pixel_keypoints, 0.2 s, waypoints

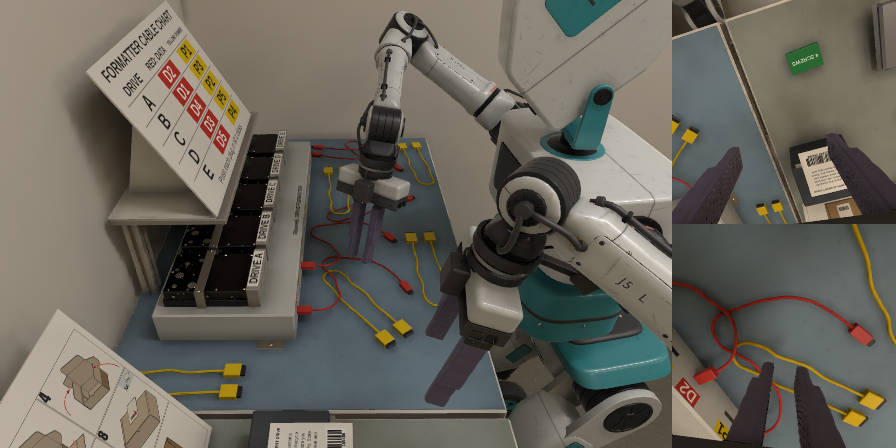R 48 58 1009, -14 90 40, 82 34 -46, 23. L 126 169 633, -24 76 61, -15 59 -79, 90. Base. Camera 722, -1 -80 -60

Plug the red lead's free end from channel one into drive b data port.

R543457496526540489547546498 L639605500
